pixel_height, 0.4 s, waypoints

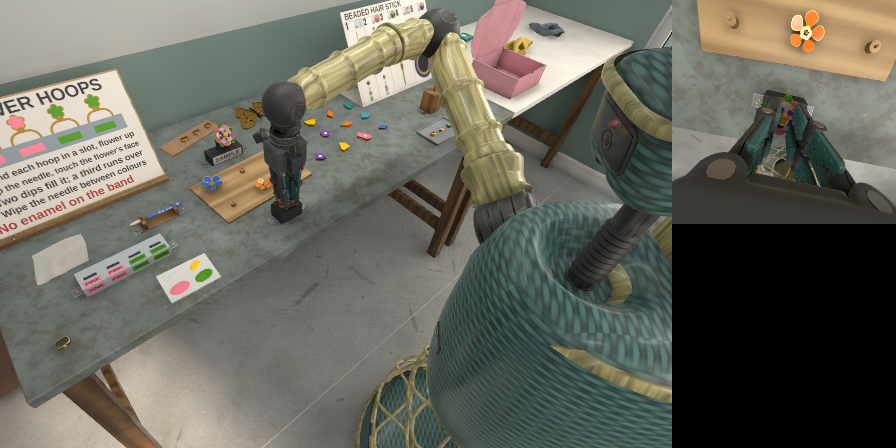R -73 632 698, 0 100 1, 78 -1 62, 17. Base. Camera 706, 5 72 69, 100 -7 0

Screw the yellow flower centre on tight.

R285191075500404499500 B500500501
